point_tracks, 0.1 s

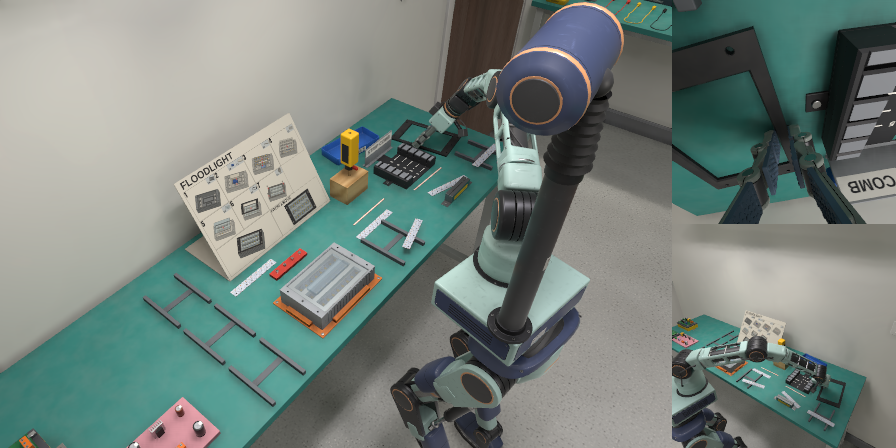R 290 -288 1873, -44 43 79, -51 60 -61, 13. Base. Camera 1112, -1 -72 -69
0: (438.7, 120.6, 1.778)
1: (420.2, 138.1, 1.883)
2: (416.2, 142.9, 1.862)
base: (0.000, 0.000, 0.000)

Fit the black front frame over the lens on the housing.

0: (438.6, 120.2, 1.778)
1: (419.4, 138.6, 1.879)
2: (417.0, 141.5, 1.867)
